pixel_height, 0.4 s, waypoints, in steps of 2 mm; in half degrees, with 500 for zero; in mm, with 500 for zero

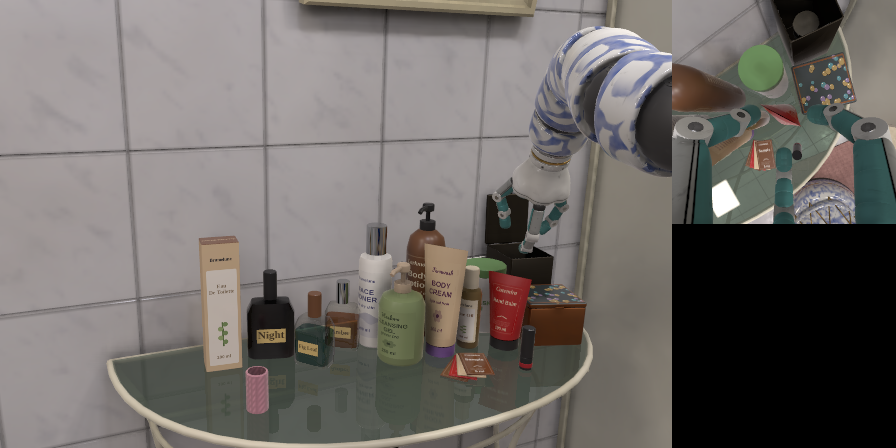R 322 261 993, -2 87 49, 75 33 -57, 52, tips 0 -34 147, 29 17 147, -30 17 147. Camera 1238, 0 25 97, 100 -1 0

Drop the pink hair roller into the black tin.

R486257483512461500501t500499500i500500500m500500500
